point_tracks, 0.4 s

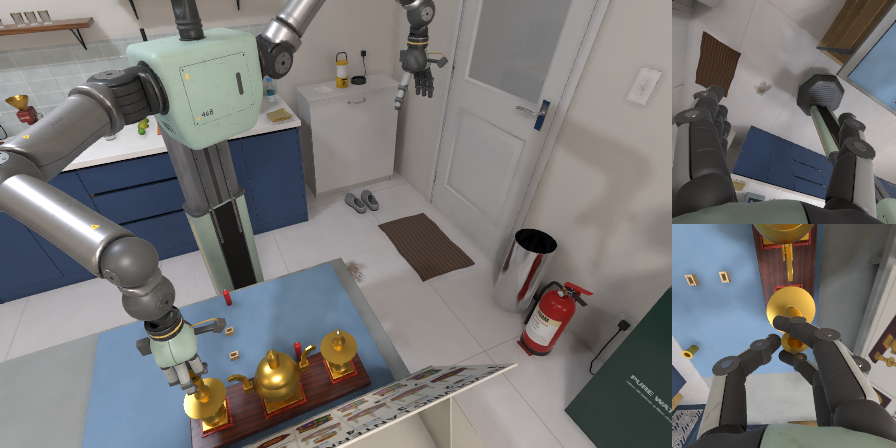R -297 300 717, 4 78 63, 37 57 -73, 32, tips 0 -12 143, 23 -3 144, 0 37 147, -23 -1 144. L 240 -399 1100, 3 78 63, -68 48 -56, 126, tips 0 76 145, 23 -74 147, 0 -74 147, -23 -74 147. Base. Camera 906, -3 -78 -63
0: (171.3, 335.3, 0.641)
1: (189.7, 358.1, 0.735)
2: (191.4, 380.2, 0.698)
3: (0.000, -0.012, 0.143)
4: (0.023, -0.003, 0.144)
5: (0.000, 0.037, 0.147)
6: (-0.023, -0.001, 0.144)
10: (415.2, 55.7, 1.024)
11: (397.6, 103.4, 1.059)
12: (423.2, 90.6, 1.141)
13: (0.000, 0.076, 0.145)
14: (0.023, -0.074, 0.147)
15: (0.000, -0.074, 0.147)
16: (-0.023, -0.074, 0.147)
base: (0.000, 0.000, 0.000)

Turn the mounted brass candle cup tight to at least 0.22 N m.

0: (169.9, 332.5, 0.635)
1: (187.9, 348.5, 0.743)
2: (191.2, 386.5, 0.678)
3: (0.000, -0.035, 0.145)
4: (0.023, 0.042, 0.144)
5: (0.000, 0.055, 0.146)
6: (-0.023, 0.045, 0.143)
10: (415.2, 55.7, 1.024)
11: (397.6, 103.4, 1.059)
12: (423.3, 90.6, 1.140)
